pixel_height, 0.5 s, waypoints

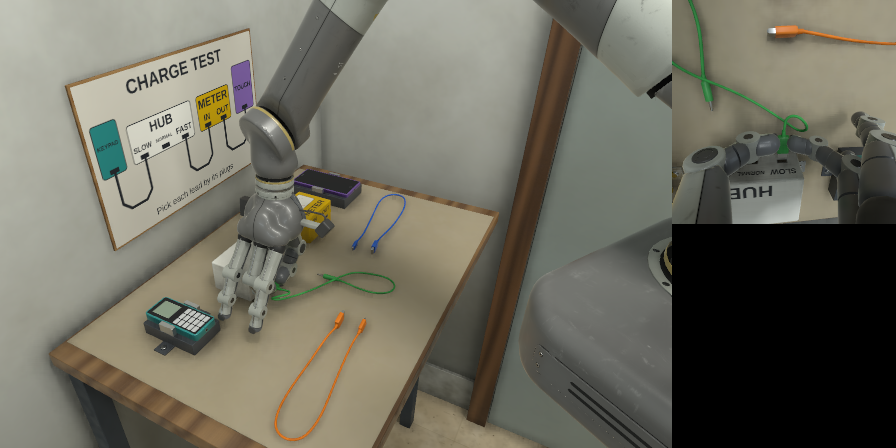R -107 558 671, -6 99 -10, -47 -12 -87, 8, tips 0 -17 159, 30 96 176, 0 14 161, -30 95 176. Base. Camera 591, 0 54 84, 100 0 0

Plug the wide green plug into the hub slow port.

R271284033500500500492t500517488i500500500m500472480r500499500 B500500500
